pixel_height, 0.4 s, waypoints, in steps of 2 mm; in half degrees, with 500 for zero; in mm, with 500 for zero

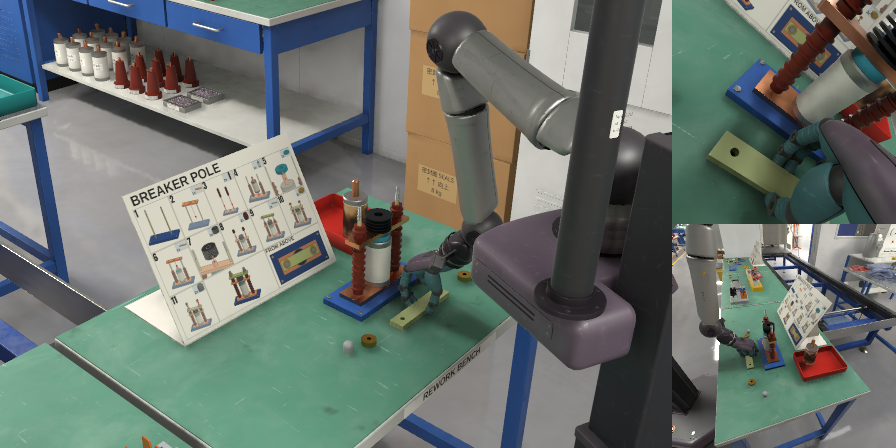R 176 940 1387, 0 100 0, -76 0 65, 27, tips 15 25 124, 24 67 125, 7 67 125, -10 40 63, -21 39 57. Camera 1756, 0 48 88, 100 -1 0

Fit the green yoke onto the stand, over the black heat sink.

R420295418500500500486t502522493i499491497m499489496r500500496l500501497
